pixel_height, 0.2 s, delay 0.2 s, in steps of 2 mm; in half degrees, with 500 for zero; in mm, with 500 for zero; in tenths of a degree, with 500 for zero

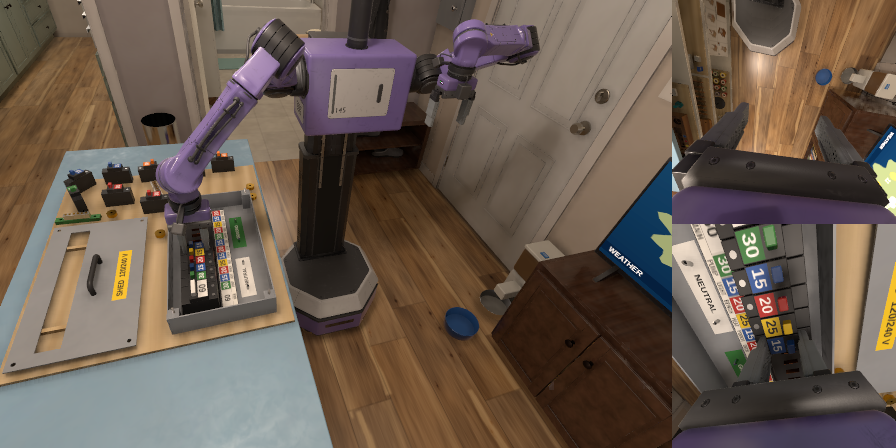R -292 664 643, 0 100 0, -95 0 -31, 39. L 353 427 970, 0 100 -1, 95 1 31, 94. Base. Camera 1562, 6 66 75, 100 -9 0

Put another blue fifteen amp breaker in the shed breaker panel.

R195244448500500500519 L444120567500500500500 B500500500
